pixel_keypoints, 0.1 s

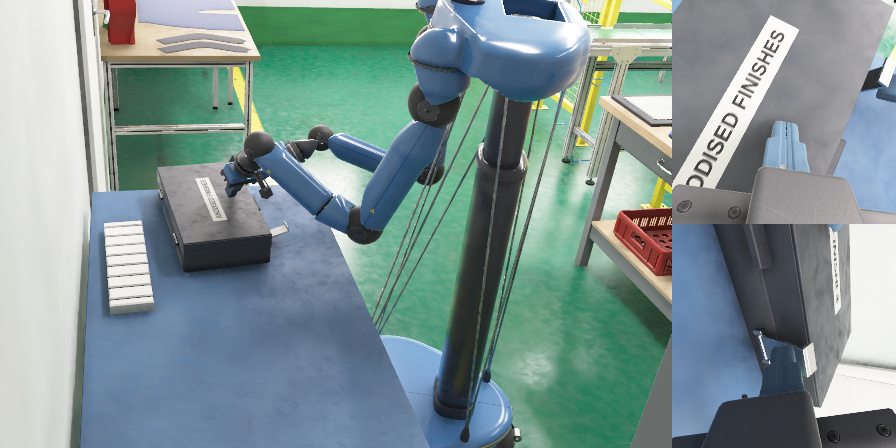R -233 -130 2248, -86 52 -2, -41 -70 -58, 0. L -279 -89 2110, -41 45 79, 80 -24 55, 0. Base. Camera 1102, 8 -86 -50

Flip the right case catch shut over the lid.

R453398500419434500416427500 L409417501399449502391452500 B500500500
